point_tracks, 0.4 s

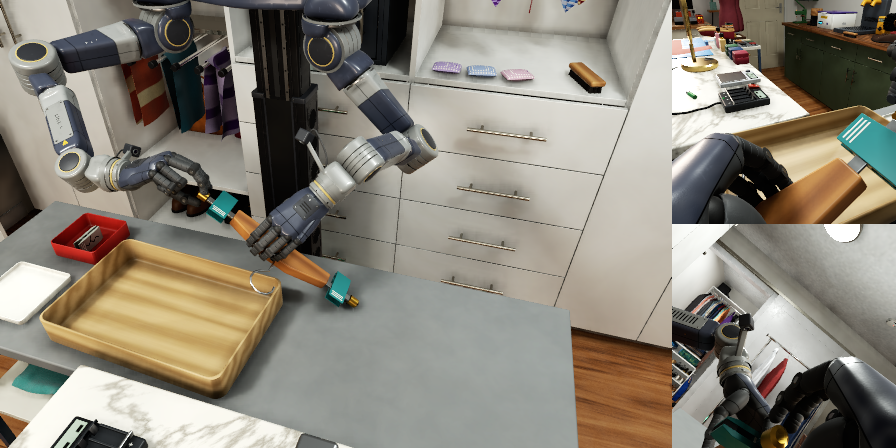R -257 -56 936, 79 58 17, 56 -59 -58, 25, tips 15 27 124, 24 67 125, 6 67 125, -10 41 66, -21 39 60. L -140 26 951, -61 51 61, 44 -43 79, 40, tips 15 -19 124, 21 -73 126, 4 -74 125, -12 -73 122, -27 -69 109. Base. Camera 743, 0 -79 -61
0: (142.9, 154.0, 0.915)
1: (193.1, 200.4, 0.949)
2: (202.9, 185.1, 0.923)
3: (0.015, 0.027, 0.124)
4: (0.024, 0.067, 0.125)
5: (0.006, 0.067, 0.125)
6: (-0.010, 0.041, 0.066)
7: (-0.021, 0.039, 0.060)
10: (296.5, 203.4, 0.877)
11: (269.8, 229.9, 0.974)
12: (252.3, 244.1, 0.927)
13: (0.015, -0.019, 0.124)
14: (0.021, -0.073, 0.126)
15: (0.004, -0.074, 0.125)
16: (-0.012, -0.073, 0.122)
17: (-0.027, -0.069, 0.109)
base: (0.000, 0.000, 0.000)

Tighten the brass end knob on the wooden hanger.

0: (143.3, 152.8, 0.915)
1: (191.0, 201.3, 0.931)
2: (205.7, 182.0, 0.941)
7: (-0.021, 0.039, 0.059)
10: (296.7, 203.2, 0.877)
11: (267.9, 231.4, 0.968)
12: (254.7, 242.1, 0.932)
13: (0.017, -0.059, 0.110)
14: (0.021, -0.053, 0.120)
15: (0.005, -0.061, 0.121)
16: (-0.012, -0.068, 0.120)
17: (-0.027, -0.068, 0.109)
